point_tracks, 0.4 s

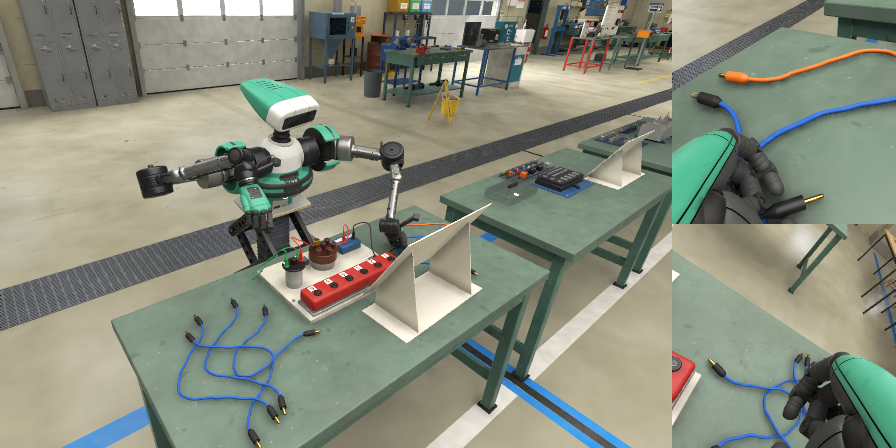R -215 18 1249, -4 87 49, 52 44 -73, 10, tips 17 29 106, 18 64 108, 7 44 74, -10 40 66, -22 39 59. L 293 101 1740, 46 77 45, 6 47 -88, 11, tips 17 -29 106, 17 -65 108, 6 -44 74, -10 -40 66, -21 -39 60. Base. Camera 917, 4 -88 -48
0: (260.1, 192.4, 1.190)
1: (259.9, 226.9, 1.260)
2: (263.9, 231.6, 1.238)
3: (0.017, 0.029, 0.106)
4: (0.018, 0.064, 0.108)
5: (0.007, 0.044, 0.074)
6: (-0.010, 0.040, 0.066)
7: (-0.022, 0.039, 0.059)
10: (394.9, 225.2, 1.686)
11: (407.2, 249.7, 1.726)
12: (405.7, 245.7, 1.753)
13: (0.017, -0.029, 0.106)
14: (0.017, -0.065, 0.108)
15: (0.006, -0.044, 0.074)
16: (-0.010, -0.040, 0.066)
17: (-0.021, -0.039, 0.060)
base: (0.000, 0.000, 0.000)

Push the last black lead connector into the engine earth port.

0: (260.1, 192.3, 1.190)
1: (259.9, 226.9, 1.260)
2: (263.9, 231.5, 1.238)
3: (0.017, 0.030, 0.107)
4: (0.018, 0.065, 0.107)
5: (0.007, 0.044, 0.075)
7: (-0.021, 0.039, 0.059)
10: (394.9, 225.3, 1.686)
11: (407.2, 249.8, 1.726)
12: (405.6, 245.9, 1.753)
14: (0.017, -0.065, 0.107)
15: (0.006, -0.044, 0.075)
16: (-0.010, -0.040, 0.067)
17: (-0.021, -0.039, 0.059)
